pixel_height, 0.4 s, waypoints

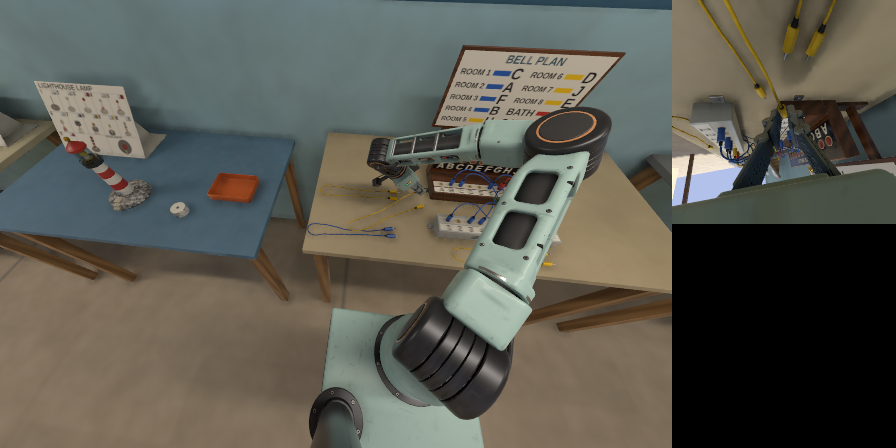R 301 611 551, 64 73 22, -32 -1 95, 13. Base. Camera 687, 0 84 55, 100 0 0

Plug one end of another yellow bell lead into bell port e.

R434168170494518525487 B500500500
